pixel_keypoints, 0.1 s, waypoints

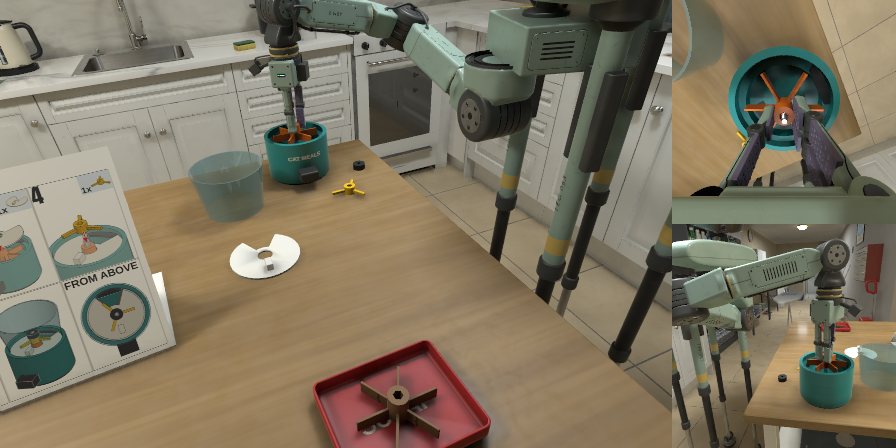R -99 -239 990, 7 82 56, 18 -57 80, 22. Base. Camera 481, -7 -82 -56

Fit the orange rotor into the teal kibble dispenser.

R451276505456357509460349501 B500499500
